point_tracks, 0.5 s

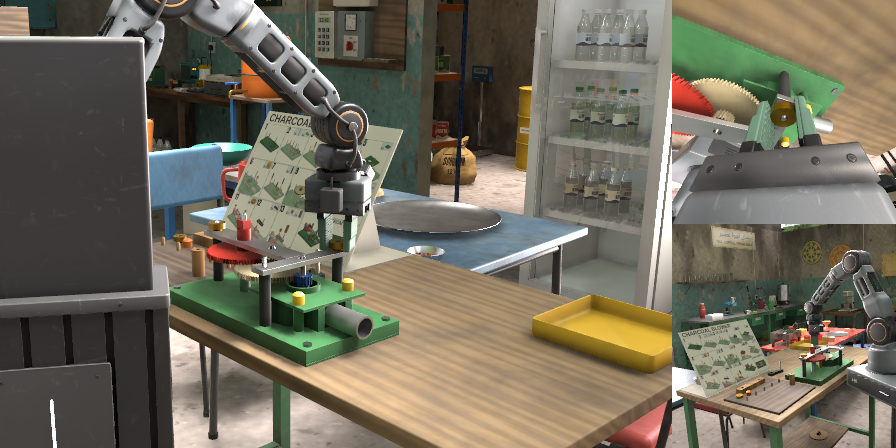R 2 28 1327, -1 97 24, 96 8 -27, 27. Base. Camera 474, 1 -97 -24
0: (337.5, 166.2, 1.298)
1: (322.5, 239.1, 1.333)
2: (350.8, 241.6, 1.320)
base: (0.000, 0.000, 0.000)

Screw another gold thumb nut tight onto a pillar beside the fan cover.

0: (337.3, 166.3, 1.298)
1: (332.9, 237.3, 1.346)
2: (339.8, 243.7, 1.308)
